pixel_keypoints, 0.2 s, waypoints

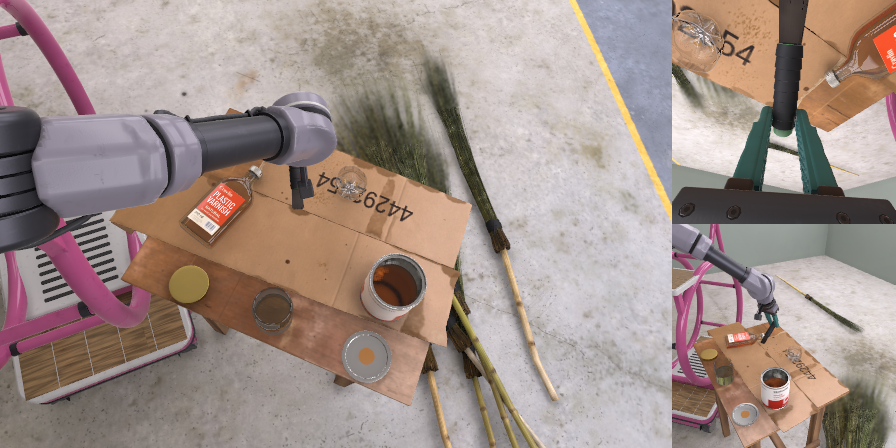R -82 -139 879, -14 -2 99, -99 6 -14, 24. Camera 1624, 10 -39 -92

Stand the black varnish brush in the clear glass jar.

R455422438456414442446415445
